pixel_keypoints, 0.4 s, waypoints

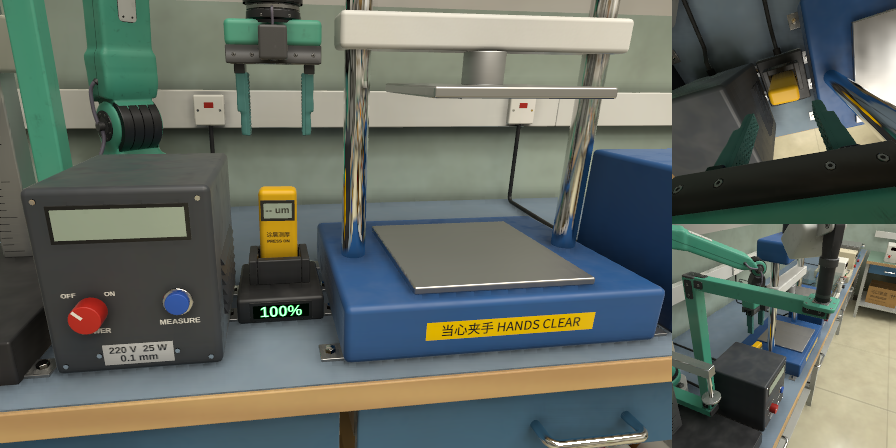R -75 -125 570, -1 95 31, 100 -2 9, 64. Camera 299, 1 -95 -31

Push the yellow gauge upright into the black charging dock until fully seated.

done
